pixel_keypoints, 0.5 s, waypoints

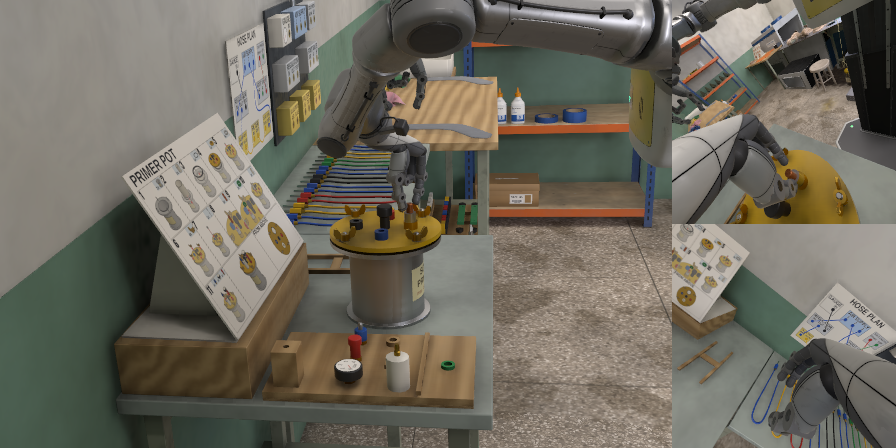R 145 -264 1861, 6 94 34, -99 0 17, 44, tips 14 20 134, 26 81 135, 7 81 136, -11 44 71. L 130 -42 1501, 10 94 33, -63 31 -71, 11, tips 15 -31 134, 16 -71 135, 7 -46 77, -11 -44 70. Base. Camera 687, -6 -94 -34

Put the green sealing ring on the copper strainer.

R563236500582318500549319500t500500500i500500500m500500500r500500500 L567357498568460499576453497t500500500i500501500m499499503r500500500 B500500500
